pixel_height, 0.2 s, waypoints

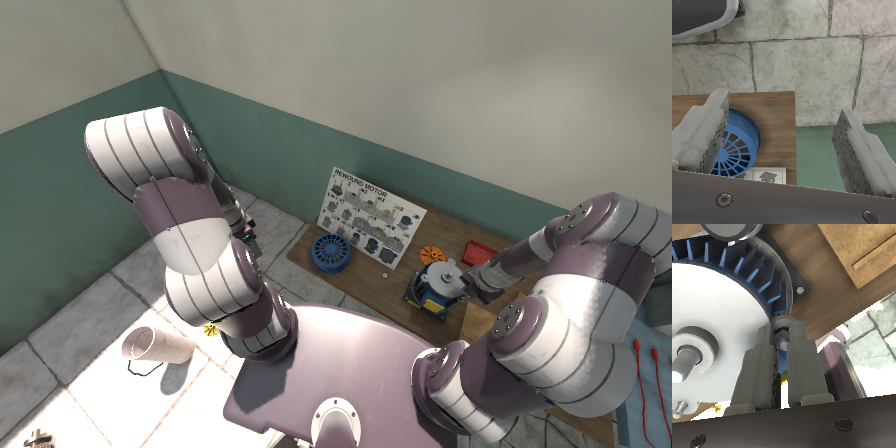R 410 714 222, 0 100 0, 53 0 -85, 12. L -274 616 346, 0 100 1, -72 0 69, 80. Base. Camera 914, 0 82 57, 100 0 0

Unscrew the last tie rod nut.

R464294200500500500515 L248244298 B500500500
